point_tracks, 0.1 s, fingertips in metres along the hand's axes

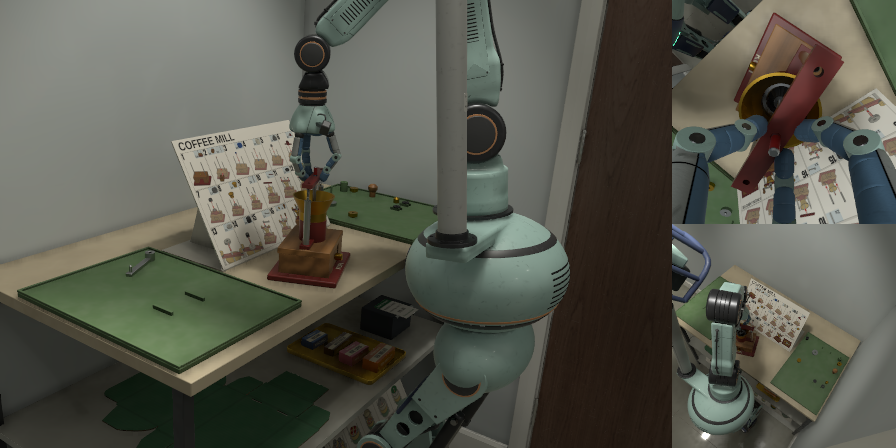R -52 -106 1404, -2 95 31, -98 -8 18, 25, tips 0 -24 147, 15 9 146, -16 10 146. Base. Camera 563, 6 -95 -32
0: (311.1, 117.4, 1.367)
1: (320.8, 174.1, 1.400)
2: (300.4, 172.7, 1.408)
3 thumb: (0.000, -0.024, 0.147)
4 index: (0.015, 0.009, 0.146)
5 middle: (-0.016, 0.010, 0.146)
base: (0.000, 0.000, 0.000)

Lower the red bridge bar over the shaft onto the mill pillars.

0: (311.2, 117.4, 1.367)
1: (317.4, 173.9, 1.402)
2: (303.8, 173.0, 1.407)
3 thumb: (0.000, -0.017, 0.145)
4 index: (0.015, 0.005, 0.145)
5 middle: (-0.017, 0.006, 0.145)
